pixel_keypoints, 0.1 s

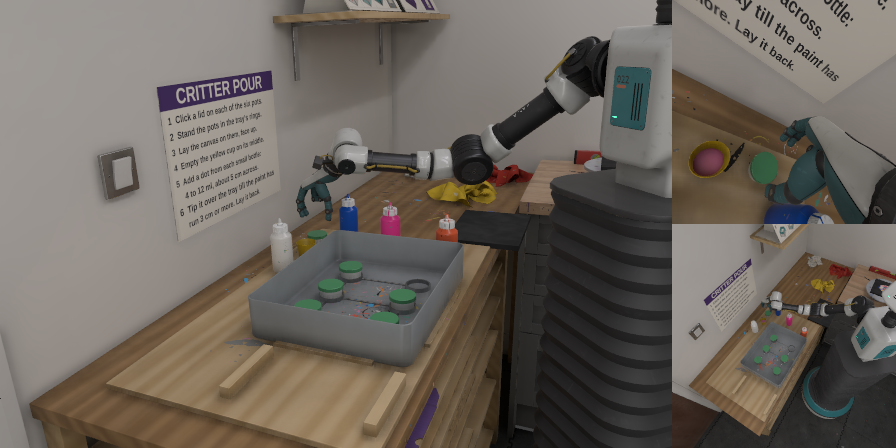R -55 -27 1569, 5 95 31, -81 -15 57, 68, tips 15 5 124, 24 88 125, 6 88 126, -10 40 66, -21 39 59. Base. Camera 568, -4 -95 -32

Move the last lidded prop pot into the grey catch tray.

R476423501493490500466483503t500500500i500500500m500500500r500500500l500500500 B500500500
